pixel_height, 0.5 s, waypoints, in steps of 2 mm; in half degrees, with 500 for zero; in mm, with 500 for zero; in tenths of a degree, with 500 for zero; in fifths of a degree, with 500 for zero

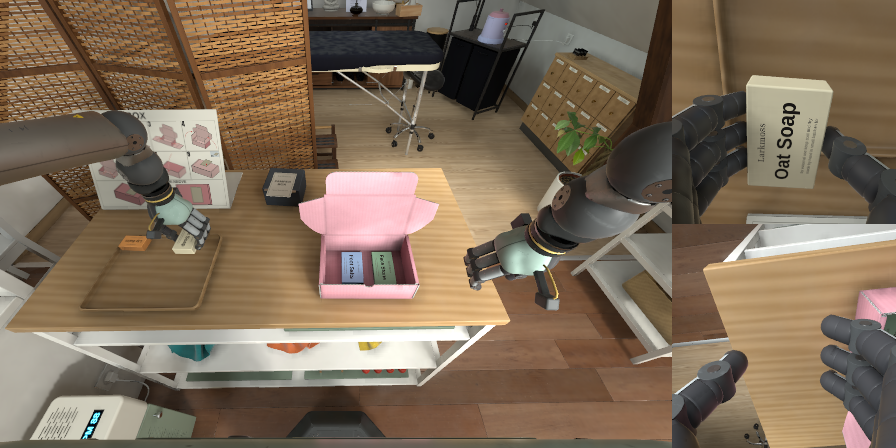R 310 456 268, 0 98 18, -100 -1 3, 53, tips 0 -36 145, 23 34 146, 0 34 146, -23 34 146. L -395 557 438, 0 100 0, -100 0 2, 46, tips 0 33 144, 23 -31 146, 0 -31 146, -23 -31 146. Base. Head 0 49. Camera 1489, 0 75 66, 100 0 0

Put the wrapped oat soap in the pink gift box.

R493273517500500500499t500500500i500500500m500501500r500500500 L206234484500500500485t500485496i500509498m500509498r500509498 B499500500 E505497
